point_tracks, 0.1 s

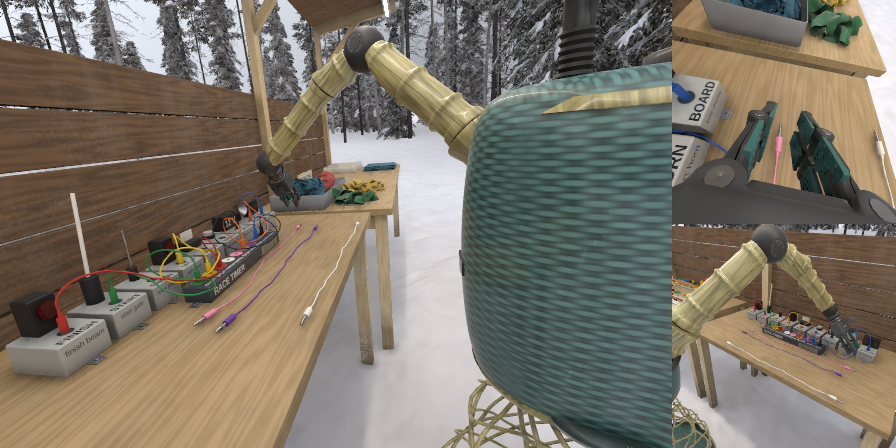R -179 -101 1351, 25 49 83, 95 4 -31, 30. Base. Camera 368, -9 -96 -26
0: (279.7, 180.7, 1.251)
1: (285.7, 198.1, 1.359)
2: (296.7, 198.3, 1.344)
base: (0.000, 0.000, 0.000)

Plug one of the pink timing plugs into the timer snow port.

0: (281.3, 191.4, 1.245)
1: (286.8, 204.4, 1.360)
2: (298.1, 204.3, 1.347)
